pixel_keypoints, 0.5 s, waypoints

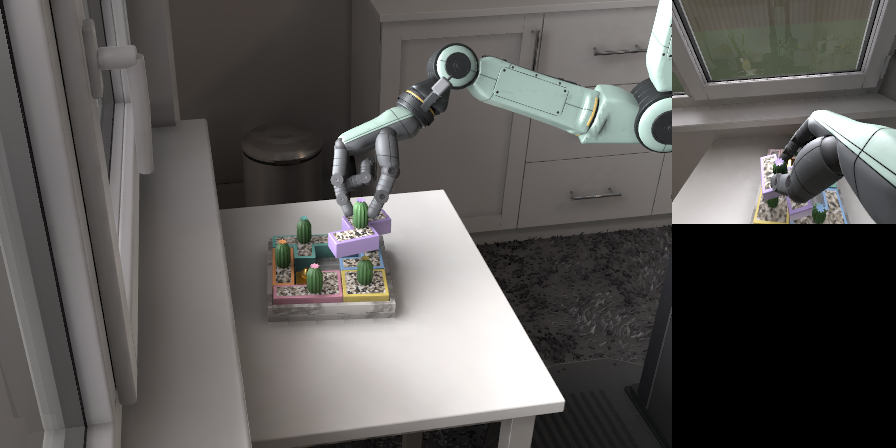R 37 -27 1356, -9 99 -11, -99 -7 13, 8, tips 19 36 149, 21 73 150, 8 54 75, -14 52 68. Base. Camera 851, 0 -85 -53

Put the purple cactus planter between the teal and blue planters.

R515347524499457527488453530t502511497i502490497m500500501r500500500 B500500500
